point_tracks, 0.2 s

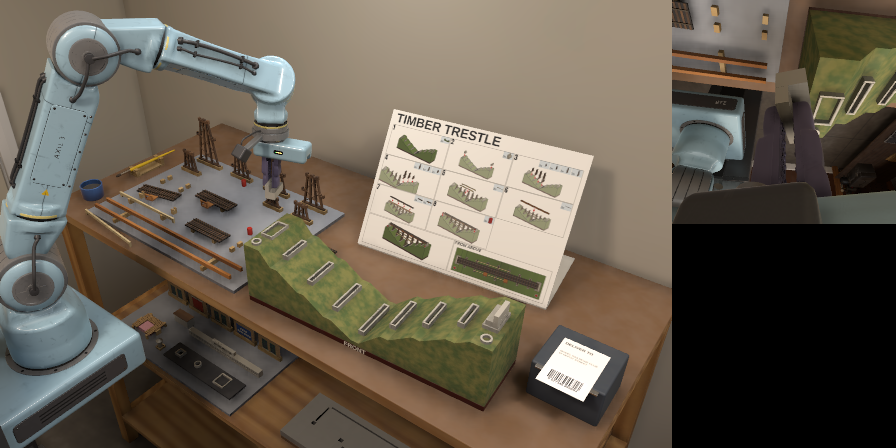R -130 -86 1303, -6 88 47, 95 19 -23, 7. Base. Camera 851, -2 -83 -55
0: (269.8, 120.2, 1.247)
1: (262.3, 177.7, 1.306)
2: (274.9, 180.1, 1.300)
base: (0.000, 0.000, 0.000)

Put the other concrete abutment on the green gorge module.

0: (269.9, 131.3, 1.218)
1: (264.4, 189.2, 1.279)
2: (273.4, 191.8, 1.271)
